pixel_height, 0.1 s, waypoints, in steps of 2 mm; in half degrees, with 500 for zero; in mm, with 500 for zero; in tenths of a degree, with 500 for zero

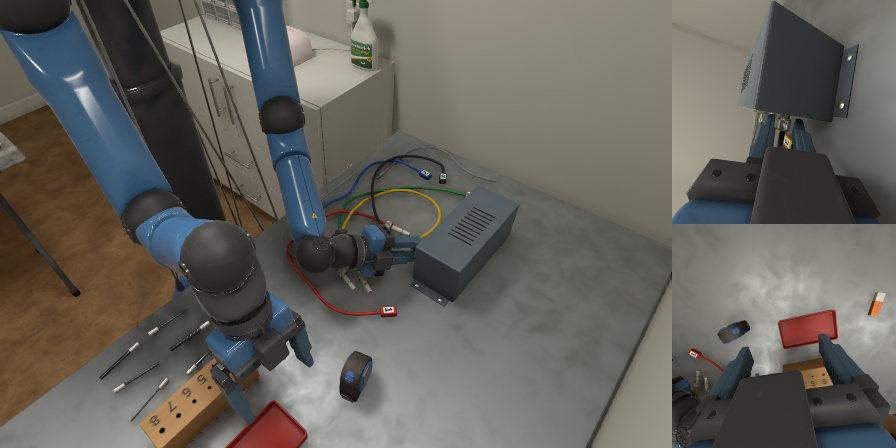R -109 564 261, 14 98 -17, -69 -2 -72, 94. L 130 702 608, 89 33 31, -25 93 -28, 26. Base. Camera 1553, -3 71 70, 100 5 0

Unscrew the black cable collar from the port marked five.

R274381494500500500500 L413248425508500493488 B501500500
